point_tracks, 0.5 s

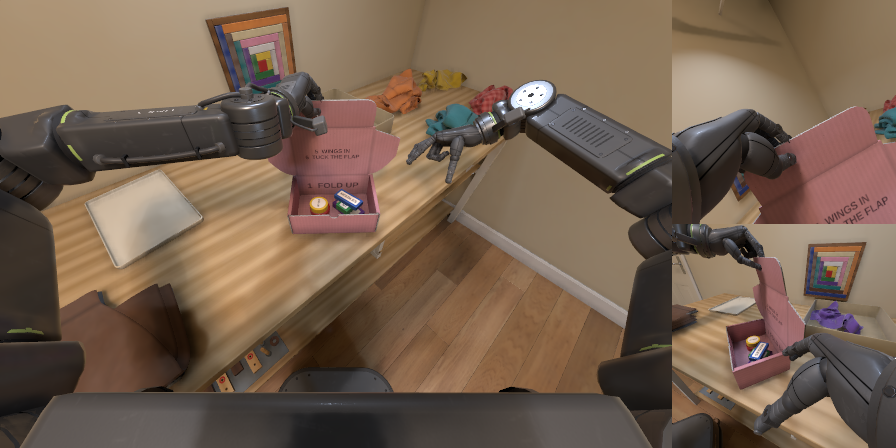R 212 -125 511, -44 83 32, -72 -55 42, 81, tips 12 -10 103, 20 87 105, 5 90 105, -8 34 55, -18 32 51. L -40 -236 457, 33 -5 94, 1 100 5, 0, tips 14 -34 103, 22 -45 105, 5 -42 105, -9 -36 47, -18 -35 43. Base. Head 0 52. Camera 1279, 0 -61 -79
0: (461.0, 116.0, 0.472)
1: (448.6, 178.3, 0.489)
2: (409.0, 158.7, 0.532)
3: (0.012, -0.010, 0.103)
4: (0.020, 0.087, 0.105)
5: (0.005, 0.090, 0.105)
6: (-0.008, 0.034, 0.055)
7: (-0.018, 0.032, 0.051)
10: (283.0, 73.3, 0.344)
11: (315.6, 112.2, 0.458)
12: (315.5, 102.2, 0.456)
13: (0.014, -0.034, 0.103)
14: (0.022, -0.045, 0.105)
15: (0.005, -0.042, 0.105)
16: (-0.009, -0.036, 0.047)
17: (-0.018, -0.035, 0.043)
base: (0.000, 0.000, 0.000)
head: (0.001, 0.909)

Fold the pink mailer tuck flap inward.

0: (461.0, 116.0, 0.472)
1: (448.7, 178.3, 0.490)
2: (409.1, 158.7, 0.532)
4: (0.020, 0.089, 0.104)
6: (-0.008, 0.034, 0.056)
7: (-0.018, 0.033, 0.050)
10: (286.5, 123.8, 0.357)
11: (317.0, 126.4, 0.463)
12: (316.6, 115.6, 0.454)
13: (0.014, -0.058, 0.090)
14: (0.016, -0.027, 0.096)
15: (0.004, -0.027, 0.094)
